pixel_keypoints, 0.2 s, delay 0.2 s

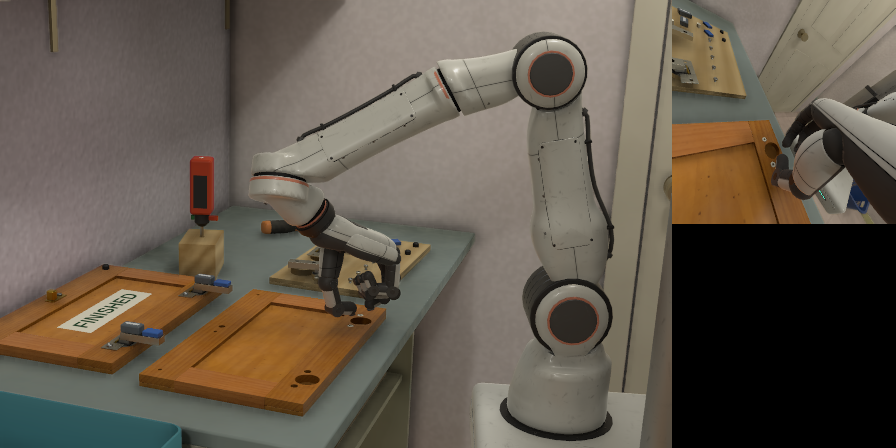R 42 147 1563, 6 95 31, 89 -19 41, 5, tips 24 48 155, 26 86 156, 9 61 105, -14 58 93, -30 56 83. Camera 1391, 3 -96 -26

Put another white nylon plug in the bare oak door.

R522501513517606511532600513t500500500i500500500m500500500r500500500l501500501
